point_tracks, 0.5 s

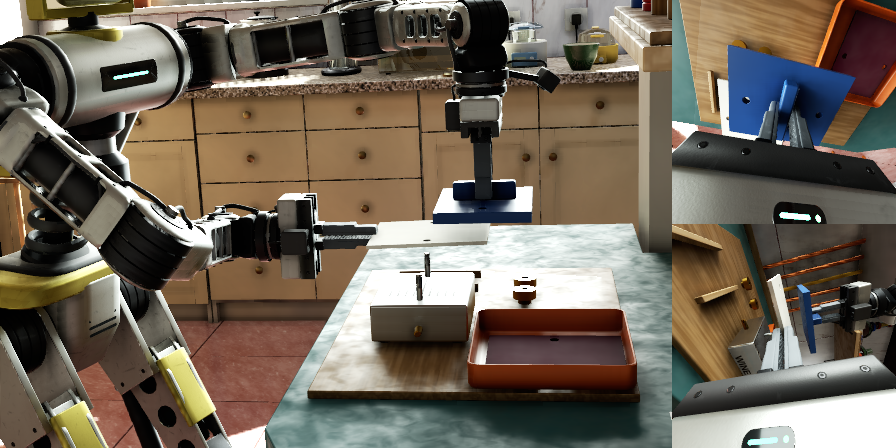R 45 15 1523, 98 -2 -18, -6 -97 -22, 4. L 190 -47 1433, 6 97 23, -18 23 -96, 16. Base. Camera 469, -6 -97 -22
0: (281.8, 235.3, 1.545)
1: (368.2, 242.6, 1.525)
2: (367.3, 225.6, 1.520)
10: (480.2, 93.0, 1.406)
11: (482.4, 189.5, 1.416)
12: (483.8, 183.9, 1.450)
base: (0.000, 0.000, 0.000)

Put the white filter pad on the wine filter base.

0: (268.0, 254.7, 1.467)
1: (358.8, 261.2, 1.447)
2: (358.0, 246.2, 1.442)
10: (479.8, 92.1, 1.406)
11: (482.4, 187.3, 1.424)
12: (483.2, 184.2, 1.443)
